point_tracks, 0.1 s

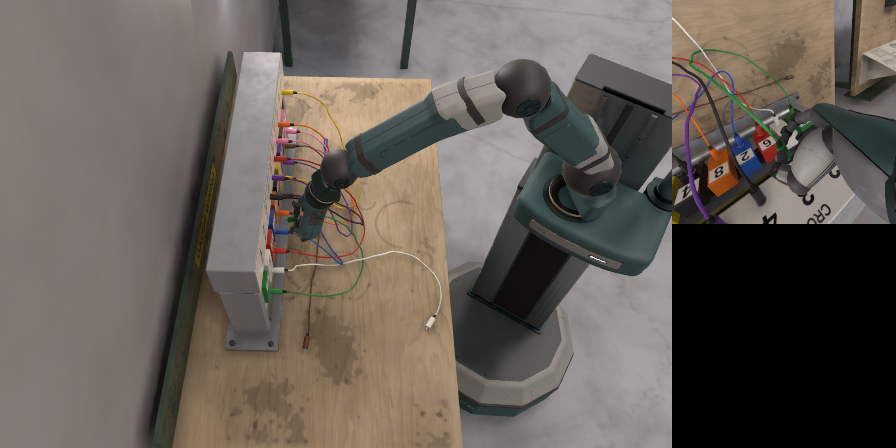R -98 -13 1294, -56 -9 82, -1 99 10, 1, tips 17 35 106, 23 57 108, 6 45 63. Base. Camera 1340, 0 -54 -84
0: (320.5, 222.1, 1.196)
1: (291.7, 212.8, 1.293)
2: (291.7, 222.1, 1.295)
3: (0.017, 0.035, 0.106)
4: (0.023, 0.057, 0.108)
5: (0.006, 0.045, 0.063)
base: (0.000, 0.000, 0.000)

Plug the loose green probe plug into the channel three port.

0: (315.4, 221.9, 1.195)
1: (286.9, 212.8, 1.293)
2: (286.9, 221.6, 1.295)
3: (0.020, 0.044, 0.101)
4: (0.021, 0.046, 0.101)
